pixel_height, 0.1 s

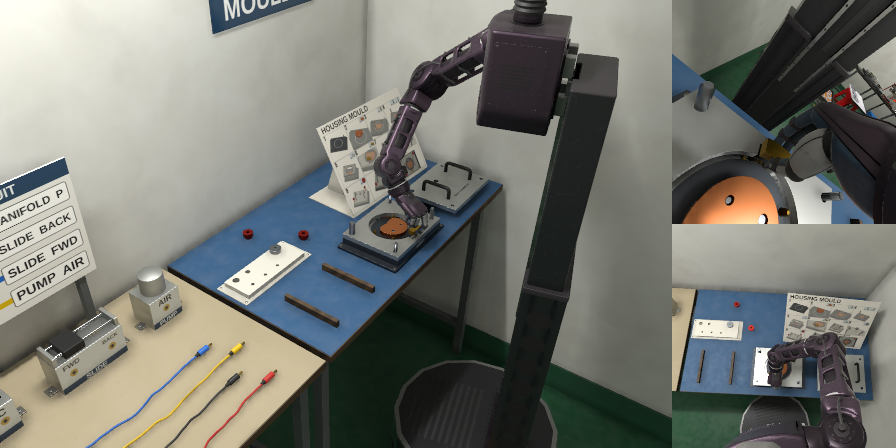R 224 1004 1433, 0 100 0, 79 0 -61, 12, tips 12 27 104, 19 52 105, 5 52 105, -9 36 47, -18 35 43. Base. Camera 1070, 0 57 82, 100 0 0

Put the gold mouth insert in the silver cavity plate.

R414227064500498500488t502515495i500492498m500492497r500499500l500500500 B500500500
